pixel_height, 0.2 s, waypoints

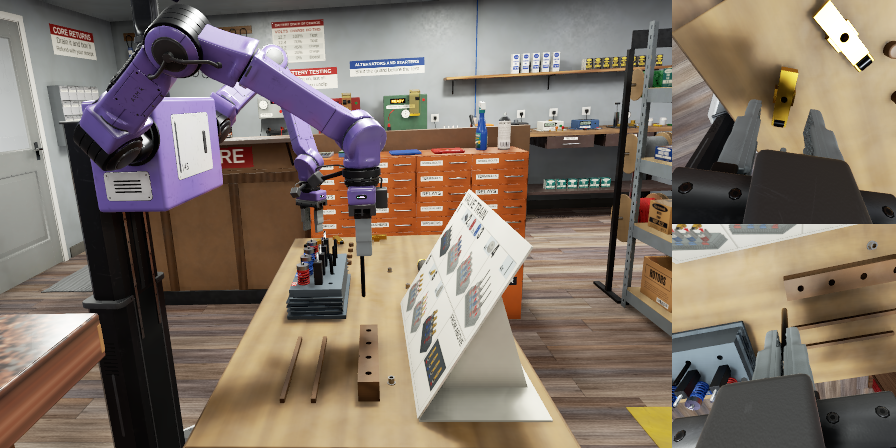R 40 272 881, 0 100 0, -7 0 -100, 7. L -94 395 1533, 0 100 0, 77 0 -64, 42. Base. Camera 474, -1 25 97, 100 5 0

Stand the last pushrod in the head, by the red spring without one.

R349236207501500500493 L312226079 B500500500
